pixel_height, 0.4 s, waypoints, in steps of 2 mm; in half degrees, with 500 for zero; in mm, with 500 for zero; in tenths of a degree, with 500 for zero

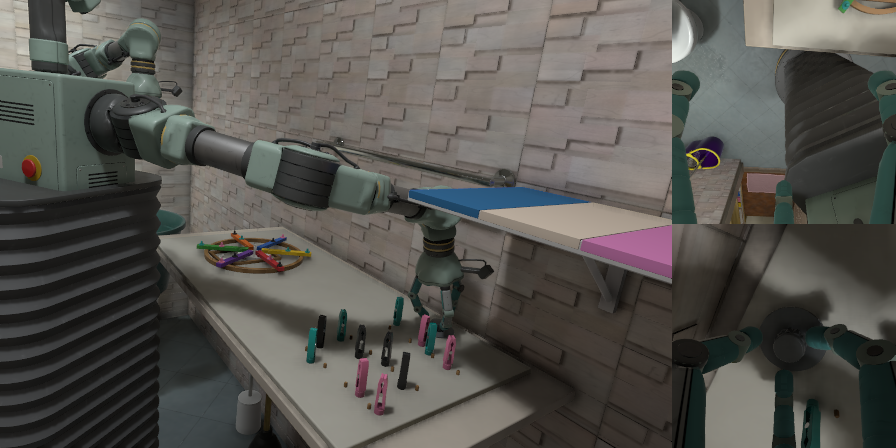R 256 393 862, 20 97 14, -79 24 -56, 43, tips 0 -29 147, 25 15 146, -26 15 147. L -509 113 1234, 0 100 0, 93 0 -36, 142, tips 0 82 147, 71 -41 147, -71 -41 147. Base. Camera 1279, 3 25 97, 99 -10 0

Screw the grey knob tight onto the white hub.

R438320436486500518501t500500500i500500500m500500500 L142131583500500500500 B500500500
